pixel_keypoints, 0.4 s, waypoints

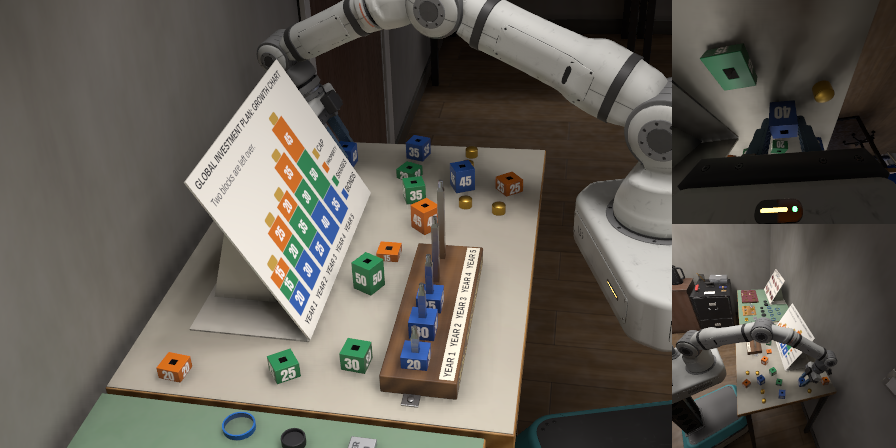R 17 -146 1758, 54 78 30, 34 -53 77, 35. Base. Camera 861, -8 -84 -54

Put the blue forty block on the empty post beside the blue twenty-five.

R471271482504352490507345475 B500500500
